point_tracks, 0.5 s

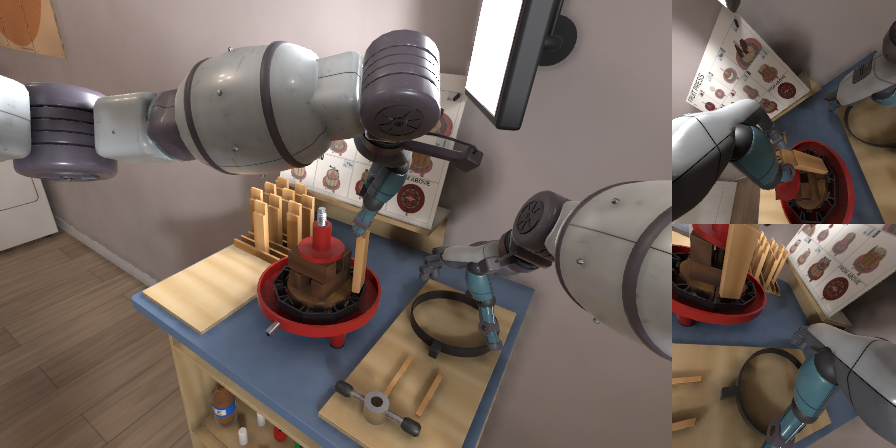R 216 153 678, -5 88 47, -34 -45 82, 119, tips 22 -38 136, 30 153 137, 6 153 138. L 45 -9 602, -33 78 53, -29 44 -85, 14, tips 21 -34 153, 23 -81 154, 8 -56 79. Base. Camera 489, 5 -88 -47
0: (469.3, 251.7, 0.622)
1: (480.6, 335.3, 0.621)
2: (433.4, 285.5, 0.735)
3: (0.022, -0.038, 0.136)
4: (0.030, 0.153, 0.137)
5: (0.006, 0.153, 0.138)
10: (394.8, 151.1, 0.539)
11: (360.9, 222.2, 0.588)
12: (365.8, 213.0, 0.616)
13: (0.021, -0.034, 0.153)
14: (0.023, -0.081, 0.154)
15: (0.008, -0.056, 0.079)
base: (0.000, 0.000, 0.000)

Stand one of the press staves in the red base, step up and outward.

0: (469.8, 251.1, 0.622)
1: (481.1, 334.7, 0.621)
2: (433.8, 285.0, 0.735)
10: (394.9, 153.1, 0.540)
11: (361.8, 222.0, 0.594)
12: (364.7, 216.6, 0.611)
13: (0.023, -0.050, 0.148)
14: (0.025, -0.065, 0.150)
15: (0.008, -0.055, 0.080)
